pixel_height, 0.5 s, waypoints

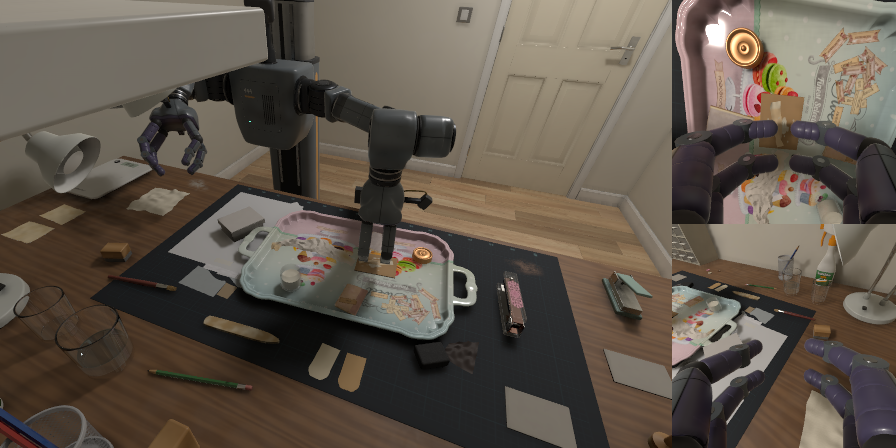R -394 363 730, 13 57 -81, -99 0 -16, 53, tips 22 -36 176, 22 36 176, -22 36 176, -22 -36 176. L 97 461 529, 0 100 0, -17 0 -99, 13, tips 22 16 156, 22 -16 156, -22 -15 156, -22 16 156. Camera 506, 2 59 81, 100 -3 0

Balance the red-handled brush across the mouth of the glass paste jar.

R172164143t500500500i500500500m500500500r500500500 L398242087491517494533t500517501i500484500m500483500r500517500
